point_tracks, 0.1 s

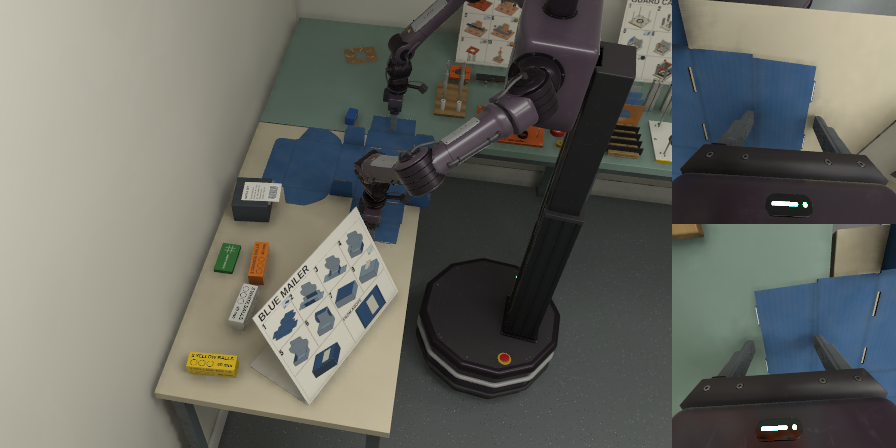R 206 -368 2345, -1 69 73, -18 71 -68, 86. L 112 10 2022, 1 62 79, -18 78 -60, 86. Base. Camera 2382, 0 -65 -76
0: (396.4, 89.2, 2.258)
1: (395.8, 108.8, 2.381)
2: (392.0, 127.2, 2.309)
10: (373.7, 200.8, 1.927)
11: (369.6, 240.3, 1.990)
12: (374.9, 212.9, 2.054)
base: (0.000, 0.000, 0.000)

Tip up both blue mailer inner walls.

0: (396.2, 92.1, 2.267)
1: (395.5, 111.3, 2.390)
2: (391.7, 129.7, 2.318)
10: (373.6, 203.2, 1.937)
11: (369.4, 242.4, 2.000)
12: (374.7, 215.1, 2.064)
